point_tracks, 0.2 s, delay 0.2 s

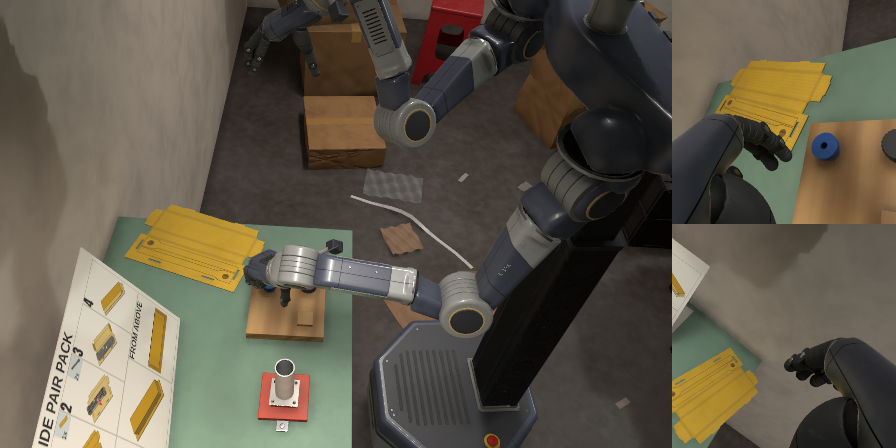R -98 -286 1120, -7 66 75, -100 0 -9, 96, tips 15 -12 123, 21 106 124, 4 106 125, -13 107 122, -28 104 102. L -131 135 1266, -6 66 75, 58 63 -51, 65, tips 16 -7 125, 24 -86 126, 6 -87 125, -10 -40 66, -21 -39 59. Base. Camera 1173, 7 -66 -75
0: (282.7, 9.5, 1.030)
1: (313.7, 69.8, 1.125)
2: (251.2, 68.4, 1.115)
3: (0.015, -0.012, 0.123)
4: (0.021, 0.106, 0.124)
5: (0.004, 0.106, 0.125)
6: (-0.013, 0.107, 0.122)
7: (-0.028, 0.104, 0.102)
10: (271.5, 251.3, 1.176)
11: (283.3, 301.2, 1.244)
12: (262.1, 273.5, 1.287)
13: (0.016, -0.007, 0.125)
14: (0.024, -0.086, 0.126)
15: (0.006, -0.087, 0.125)
16: (-0.010, -0.040, 0.066)
17: (-0.021, -0.039, 0.059)
base: (0.000, 0.000, 0.000)

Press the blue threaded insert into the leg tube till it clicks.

0: (282.6, 9.4, 1.030)
1: (313.7, 69.7, 1.125)
2: (251.2, 68.4, 1.115)
10: (268.1, 238.1, 1.248)
11: (282.4, 283.7, 1.321)
12: (256.0, 262.1, 1.355)
14: (0.024, -0.087, 0.126)
